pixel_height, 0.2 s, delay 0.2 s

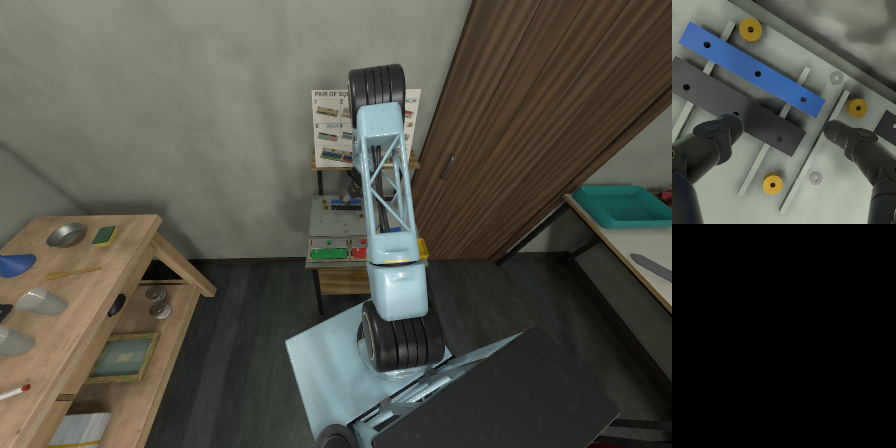R 106 861 864, -4 93 36, 88 -13 45, 73, tips 0 -49 176, 30 124 157, 0 47 178, -30 123 159. Camera 936, 0 78 63, 100 0 0

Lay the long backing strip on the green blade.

R354199061499500500499t500499500i500500500m500500500r500503498
